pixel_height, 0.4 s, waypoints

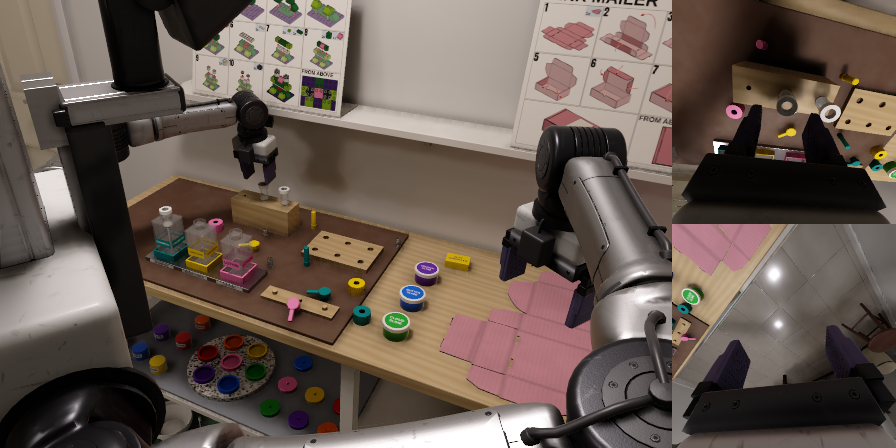R 262 401 528, 0 100 0, 50 0 -87, 94. L -185 566 1210, 6 99 13, 90 0 -43, 52. Base. Camera 728, 0 51 86, 100 -1 0

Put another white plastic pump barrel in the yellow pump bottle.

R544289327500500500500 L262172160501499499500 B500500500
